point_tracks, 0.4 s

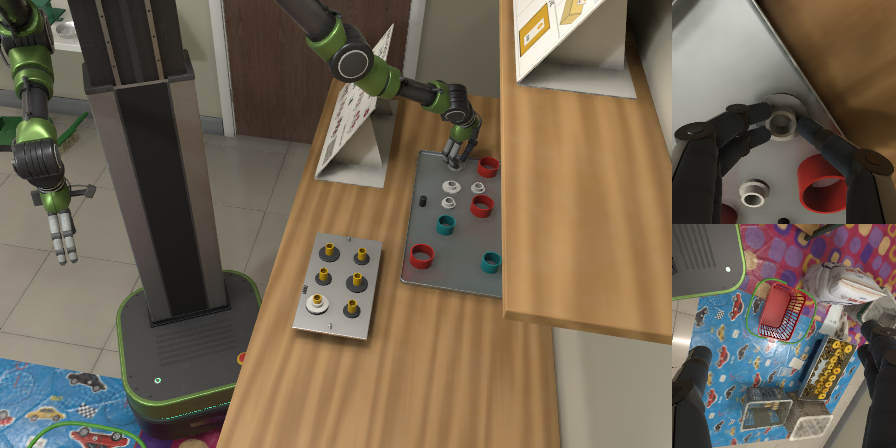R -596 41 1438, 7 89 45, 30 41 -86, 126, tips 0 -75 146, 12 74 147, -12 74 147. L 346 -181 1819, -3 70 72, 79 -42 45, 22, tips 0 20 145, 12 -19 146, -12 -18 146. Base. Camera 2012, 3 -70 -72
0: (54.0, 192.4, 1.385)
1: (70.4, 227.8, 1.501)
2: (66.5, 256.1, 1.375)
3: (0.000, -0.075, 0.146)
4: (0.012, 0.074, 0.147)
5: (-0.012, 0.074, 0.147)
10: (464.9, 124.8, 1.733)
11: (462.5, 156.3, 1.828)
12: (452.2, 161.8, 1.809)
13: (0.000, 0.020, 0.145)
14: (0.012, -0.019, 0.146)
15: (-0.012, -0.018, 0.146)
base: (0.000, 0.000, 0.000)

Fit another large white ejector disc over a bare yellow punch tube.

10: (466.6, 114.7, 1.702)
11: (462.1, 148.3, 1.794)
12: (455.4, 151.8, 1.782)
13: (0.000, 0.014, 0.143)
14: (0.012, -0.016, 0.145)
15: (-0.012, -0.015, 0.145)
